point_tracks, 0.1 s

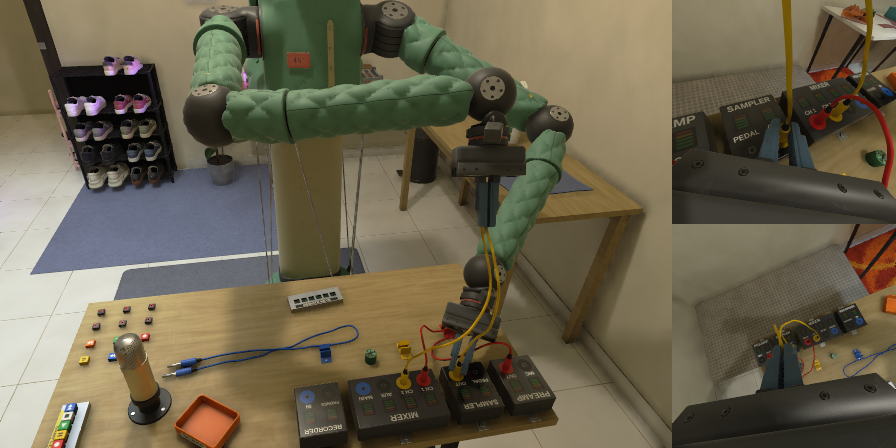R 253 -7 752, 0 100 3, -100 0 0, 3. L 250 291 913, -36 87 -33, -90 -24 35, 13. Base. Camera 817, 1 -83 -56
0: (486.7, 146.9, 0.748)
1: (492.5, 218.8, 0.752)
2: (478.7, 218.8, 0.752)
10: (472.9, 310.6, 0.953)
11: (449.5, 362.9, 0.919)
12: (465.7, 368.6, 0.908)
base: (0.000, 0.000, 0.000)

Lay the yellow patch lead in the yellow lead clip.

0: (486.7, 147.1, 0.748)
1: (491.6, 219.0, 0.752)
2: (479.7, 218.9, 0.752)
10: (472.9, 310.9, 0.953)
11: (447.1, 362.4, 0.922)
12: (468.2, 369.9, 0.907)
